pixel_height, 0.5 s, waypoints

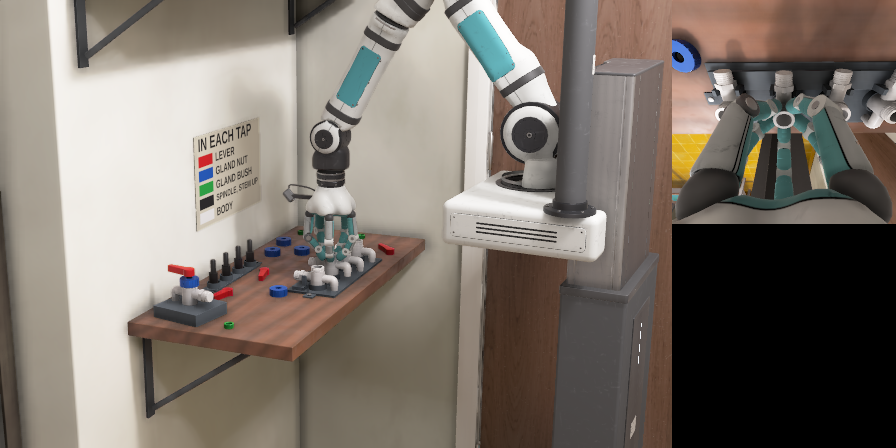R -10 605 2072, 0 100 0, 97 0 23, 21, tips 0 -18 147, 17 -6 147, 11 15 147, -11 16 146, -18 -6 146. Base. Camera 666, 0 25 97, 100 0 0

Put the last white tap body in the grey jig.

R330256053500500500485t500510495i486503492m491487492r507490494l512504494 B500500500
